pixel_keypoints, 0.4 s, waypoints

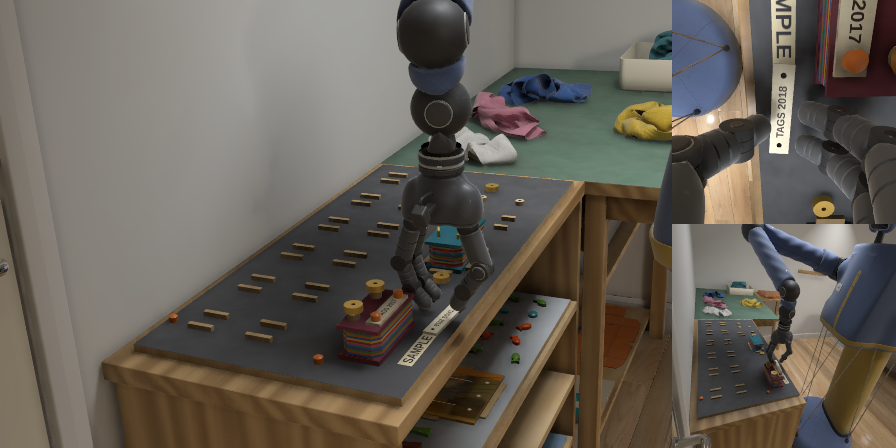R 147 96 1316, 5 93 36, -86 -14 49, 21, tips 0 -22 177, 15 21 178, -15 21 178. Base. Camera 617, -6 -93 -36

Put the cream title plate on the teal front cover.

R605490503615614505597609501t500507499i500494499m500493499 B500500500
